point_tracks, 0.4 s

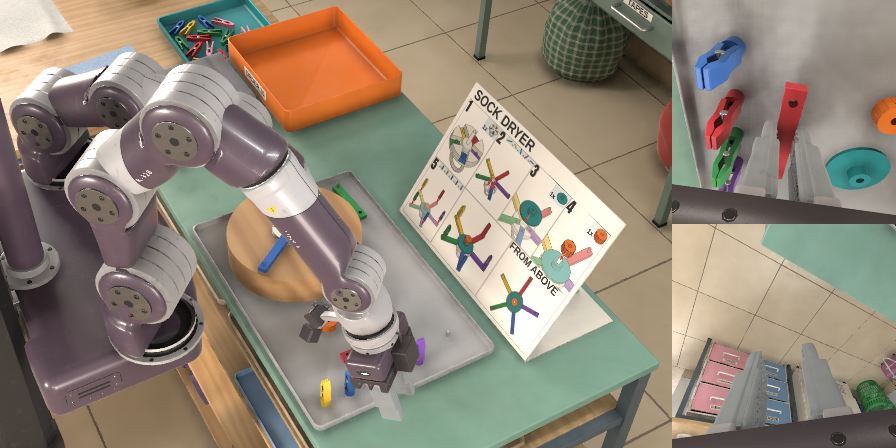R 80 229 1325, 26 74 62, 38 -67 64, 33. L 52 203 1703, 19 62 76, -45 -64 63, 15. Base. Camera 2247, 1 -71 -71
0: (374.0, 336.2, 1.251)
1: (389.1, 413.4, 1.308)
2: (402.7, 382.1, 1.342)
10: (353.1, 303.5, 1.612)
11: (361.0, 336.0, 1.714)
12: (370.6, 350.6, 1.692)
base: (0.000, 0.000, 0.000)

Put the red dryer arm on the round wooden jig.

0: (373.6, 336.0, 1.251)
1: (388.8, 413.2, 1.308)
2: (402.3, 381.9, 1.342)
10: (343.8, 248.0, 1.619)
11: (350.9, 286.0, 1.718)
12: (356.4, 294.2, 1.706)
